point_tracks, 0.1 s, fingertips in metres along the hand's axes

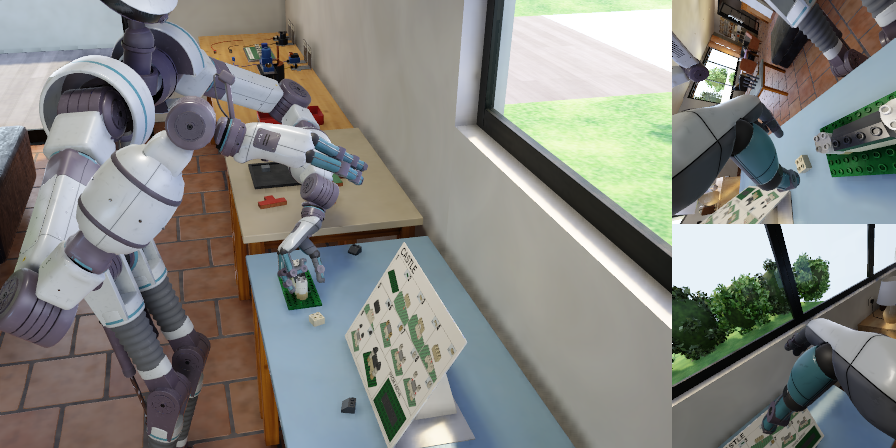R -17 -106 1304, 57 28 77, 76 16 -63, 119, tips 21 -14 152, 30 130 154, 6 130 155. L -82 154 1960, 31 95 -2, 82 -26 51, 46, tips 22 -13 154, 21 -103 154, 9 -55 93. Base. Camera 1135, 0 -89 -46
0: (283.0, 138.8, 1.212)
1: (297.1, 159.5, 1.348)
2: (355.5, 168.3, 1.260)
3 thumb: (0.021, -0.014, 0.152)
4 index: (0.030, 0.130, 0.154)
5 middle: (0.006, 0.130, 0.155)
10: (290.8, 237.8, 1.962)
11: (314.7, 276.7, 1.977)
12: (294.0, 284.0, 1.943)
13 thumb: (0.022, -0.013, 0.154)
14 index: (0.021, -0.103, 0.154)
15 middle: (0.009, -0.055, 0.093)
base: (0.000, 0.000, 0.000)

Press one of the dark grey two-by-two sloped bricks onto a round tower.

0: (283.2, 139.3, 1.212)
1: (297.2, 159.8, 1.348)
2: (355.6, 168.7, 1.260)
10: (291.2, 250.1, 1.917)
11: (317.8, 288.0, 1.937)
12: (298.4, 297.0, 1.898)
14 index: (0.022, -0.103, 0.154)
